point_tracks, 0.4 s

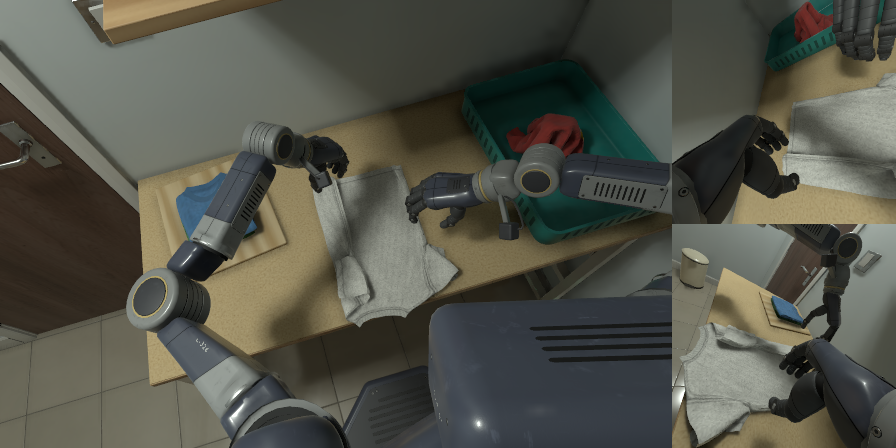R 190 -8 829, -10 45 89, -97 -25 2, 45, tips 15 17 124, 21 77 125, 4 77 125, -13 77 122, -28 79 109. L -16 -97 903, 3 49 87, -70 63 -33, 45, tips 15 -17 124, 21 -77 125, 4 -77 125, -12 -77 122, -27 -79 109. Base. Camera 1687, -9 -46 -88
0: (449.4, 188.1, 0.723)
1: (444.6, 223.0, 0.829)
2: (413.5, 215.1, 0.830)
3: (0.015, 0.017, 0.124)
4: (0.021, 0.077, 0.125)
5: (0.004, 0.077, 0.125)
6: (-0.013, 0.077, 0.122)
7: (-0.028, 0.079, 0.109)
10: (324.9, 142.8, 0.798)
11: (317.2, 187.7, 0.892)
12: (338.0, 170.3, 0.914)
13: (0.015, -0.017, 0.124)
14: (0.021, -0.077, 0.125)
15: (0.004, -0.077, 0.125)
16: (-0.012, -0.077, 0.122)
17: (-0.027, -0.079, 0.109)
base: (0.000, 0.000, 0.000)

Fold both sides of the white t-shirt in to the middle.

0: (468.2, 159.5, 0.733)
1: (469.2, 198.2, 0.835)
2: (437.2, 190.2, 0.846)
4: (0.021, 0.076, 0.125)
10: (307.4, 162.6, 0.763)
11: (304.2, 206.9, 0.859)
12: (325.2, 186.5, 0.879)
13: (0.015, -0.016, 0.124)
16: (-0.012, -0.076, 0.122)
